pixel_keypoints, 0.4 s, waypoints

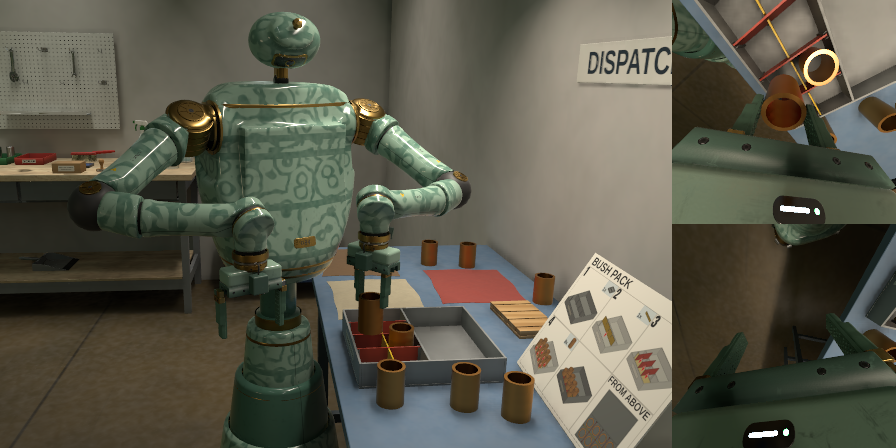R -164 197 1170, -1 97 24, 84 -12 53, 110. L 79 165 1318, -2 97 25, 77 17 -61, 55. Base. Camera 634, 1 -97 -24

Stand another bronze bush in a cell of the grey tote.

R414562500385659500445639500 L536536502546619504523609500 B500500499
